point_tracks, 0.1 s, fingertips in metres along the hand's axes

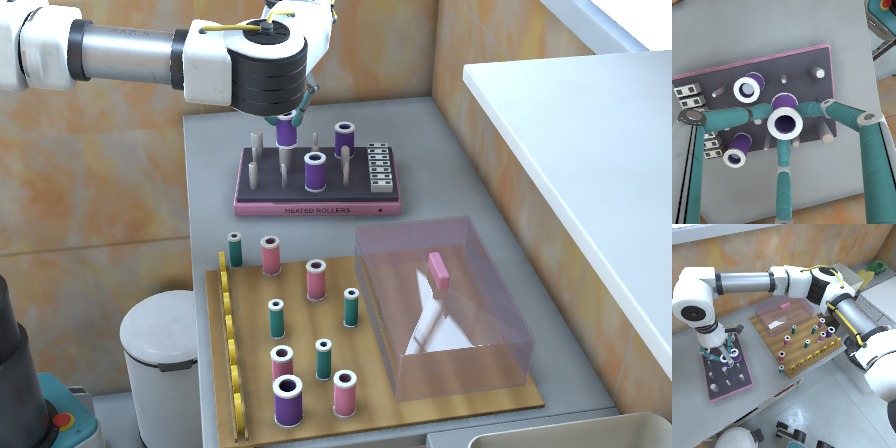R -87 -187 1461, -1 82 57, -76 -37 53, 31, tips 0 -21 199, 19 11 199, -20 11 199. Base. Camera 1678, 0 -82 -58
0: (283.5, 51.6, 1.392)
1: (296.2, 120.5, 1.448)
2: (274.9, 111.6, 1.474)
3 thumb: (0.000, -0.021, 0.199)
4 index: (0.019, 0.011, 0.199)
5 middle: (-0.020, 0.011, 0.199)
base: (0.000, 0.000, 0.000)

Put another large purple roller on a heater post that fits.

0: (280.9, 50.3, 1.419)
1: (290.6, 116.4, 1.479)
2: (275.9, 110.3, 1.498)
3 thumb: (0.000, -0.010, 0.196)
4 index: (0.004, 0.004, 0.194)
5 middle: (-0.005, 0.003, 0.194)
